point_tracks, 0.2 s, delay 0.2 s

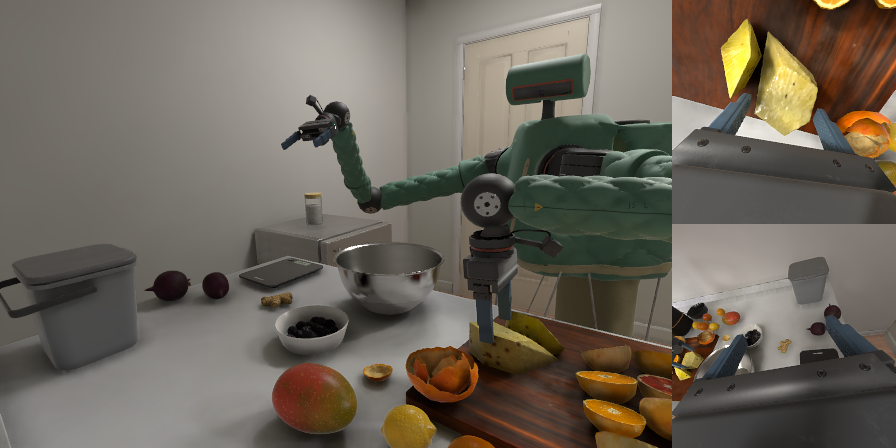R -102 -231 1074, -50 58 -64, -81 -6 58, 110. L 271 167 630, 11 98 14, -64 18 -75, 88. Camera 1283, -5 -98 -20
0: (321.4, 125.7, 1.152)
1: (317.5, 141.3, 1.037)
2: (283.3, 144.4, 1.112)
10: (491.5, 253.1, 0.612)
11: (484.5, 335.1, 0.589)
12: (504.7, 310.5, 0.670)

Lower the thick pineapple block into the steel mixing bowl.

0: (321.6, 125.8, 1.152)
1: (317.6, 141.3, 1.037)
2: (283.4, 144.4, 1.112)
10: (493.1, 275.0, 0.617)
11: (486.1, 357.1, 0.594)
12: (506.0, 330.1, 0.675)
